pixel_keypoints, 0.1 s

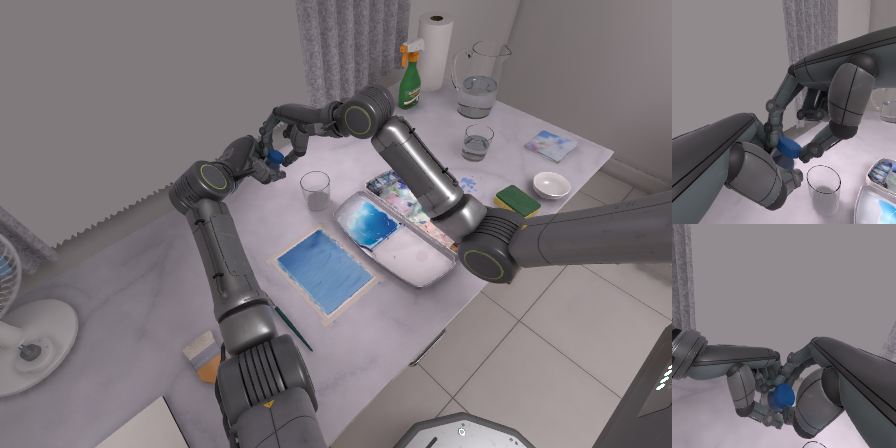R -131 -146 759, -49 59 64, -61 -76 24, 21, tips 0 38 144, 29 73 147, 10 80 148, -12 51 66, -26 50 61. L -140 -121 805, 46 20 86, 27 90 -35, 0, tips 32 -41 145, 21 -61 144, 7 -55 71, -12 -52 66, -26 -50 60. Camera 728, -6 -63 -78

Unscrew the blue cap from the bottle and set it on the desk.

R462331506444405507436393500t517535487i497488496m497481492r500500500l501499501 L400389497437425498435414498t492459479i507532480m500501503r500500500l500500500
